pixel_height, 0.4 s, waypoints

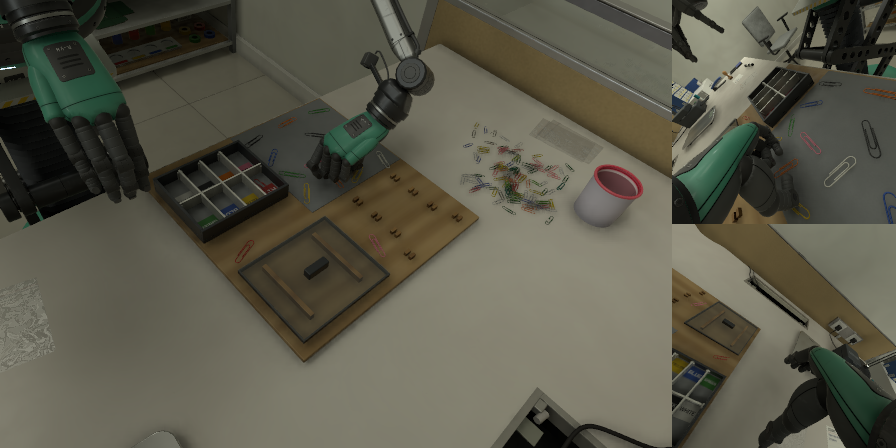R -211 402 426, 0 100 0, 64 0 -76, 96, tips 15 -12 123, 21 106 124, 4 106 125, -13 107 122, -28 104 102. L 74 592 625, -3 100 -1, 87 3 49, 16, tips 17 -25 106, 17 -69 108, 7 -43 74, -10 -41 66, -21 -39 59. Camera 609, 10 75 65, 99 -13 0

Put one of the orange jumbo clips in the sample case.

R115154207 L334180005500500500492t501495500i501506499m500500500r500500500l499499499
